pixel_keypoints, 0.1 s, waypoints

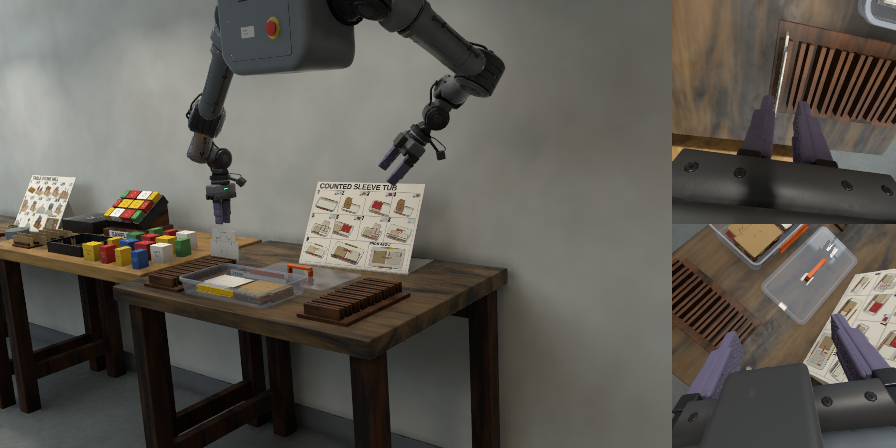R 150 -148 2062, -61 73 29, -17 -48 86, 94. L -384 -14 2438, 4 99 15, -63 14 -76, 22. Base. Camera 1398, -6 -98 -19

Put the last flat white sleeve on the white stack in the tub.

R578374500556435500546410500 L386440504383494504392491504 B500500500
